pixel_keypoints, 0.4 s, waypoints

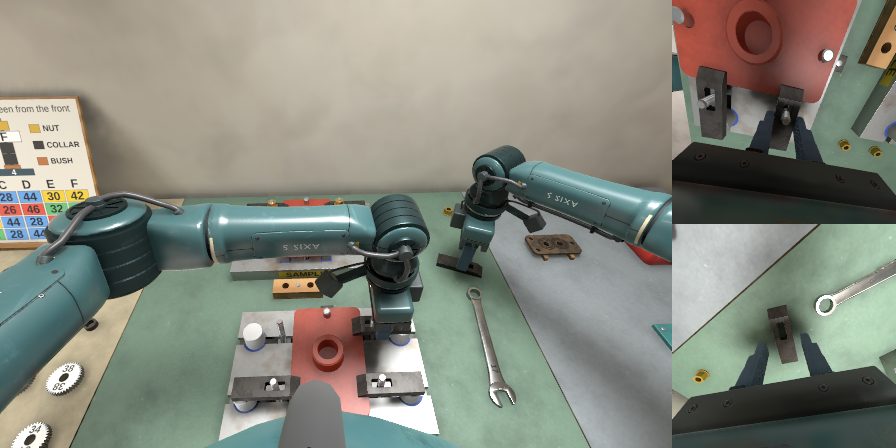R 260 62 669, 0 73 69, -35 64 -68, 46. L 72 155 521, 1 72 69, -4 -69 72, 28. Base. Camera 1407, 0 -72 -69

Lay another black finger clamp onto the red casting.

R640493527623547508622565540 L549560462539609478543661457 B500500500
